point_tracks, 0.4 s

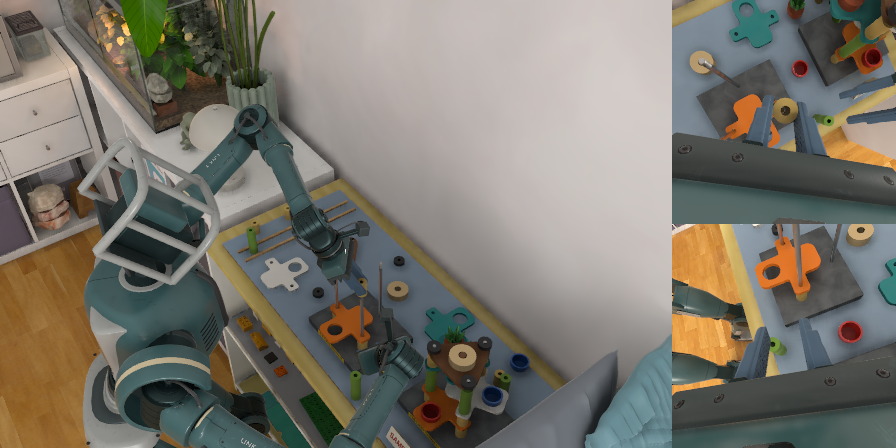R 75 279 1617, -26 8 96, 91 -30 28, 34. L 56 137 1655, 52 66 54, -11 68 -73, 24. Base. Camera 1480, -3 -73 -68
0: (387.6, 355.2, 1.502)
1: (358.2, 354.5, 1.610)
2: (380.5, 346.0, 1.625)
10: (331.6, 249.6, 1.590)
11: (359.0, 291.1, 1.639)
12: (360.6, 276.7, 1.671)
base: (0.000, 0.000, 0.000)

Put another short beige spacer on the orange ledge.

10: (331.7, 251.6, 1.594)
11: (359.1, 292.2, 1.645)
12: (360.5, 279.2, 1.673)
